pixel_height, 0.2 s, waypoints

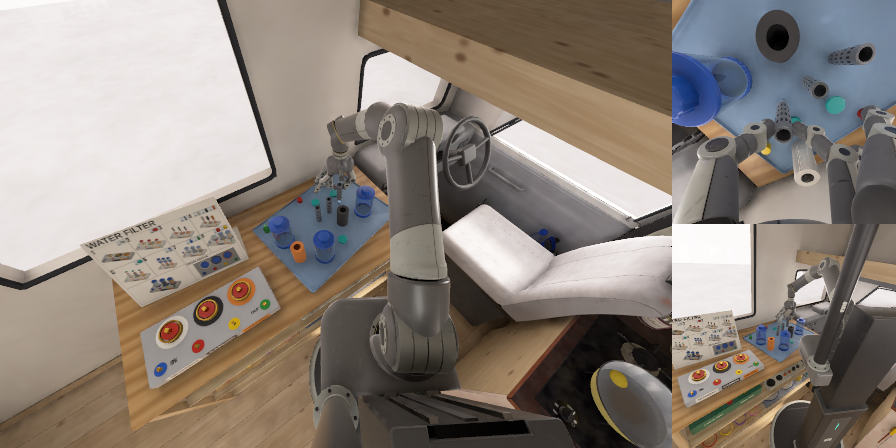R 15 759 706, 0 100 0, -100 0 -2, 19, tips 0 -23 176, 30 107 171, 0 19 178, -30 107 171. Base. Camera 898, 0 84 55, 100 0 0

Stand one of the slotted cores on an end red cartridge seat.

R338183151500500500485t500509497i500493504m500485495r500501499 B500500500
